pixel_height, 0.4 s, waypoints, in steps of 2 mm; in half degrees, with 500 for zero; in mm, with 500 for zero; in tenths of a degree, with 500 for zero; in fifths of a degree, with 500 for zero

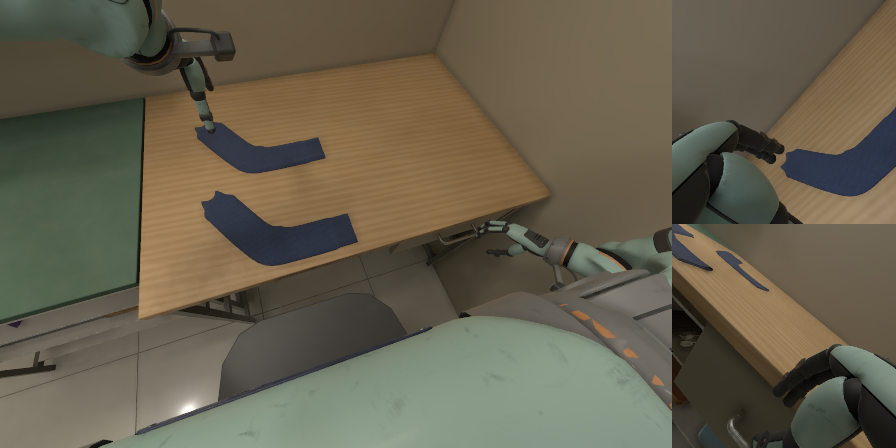R 392 514 200, -33 94 13, -51 -29 81, 34, tips 12 16 104, 18 63 106, 3 63 105. L -193 258 329, 0 100 0, 29 0 -96, 81, tips 13 10 103, 18 -89 104, 3 -89 105. Base. Head -17 56. Camera 1321, 4 90 43, 100 -4 0

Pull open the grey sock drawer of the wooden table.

R479244377539529514500t500500500i500500500m500499501 L207104531 B500500500
